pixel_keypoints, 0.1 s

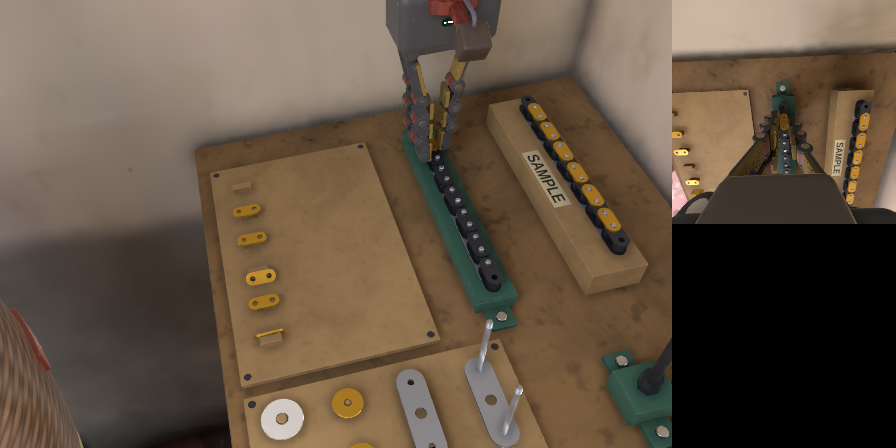R 101 -96 691, 5 64 76, 97 -21 11, 12. Base. Camera 1281, -6 -64 -76

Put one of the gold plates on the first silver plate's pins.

R603212496582364497608356496
